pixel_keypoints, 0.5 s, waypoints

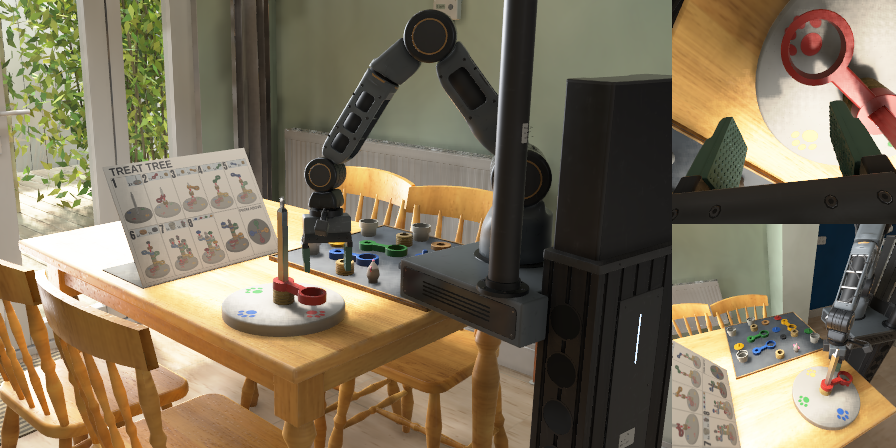R -18 84 1569, 1 99 16, -99 3 -10, 72. Base. Camera 592, 0 -97 -25

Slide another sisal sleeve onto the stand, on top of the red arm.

R508467613527540572492540575 B500500500
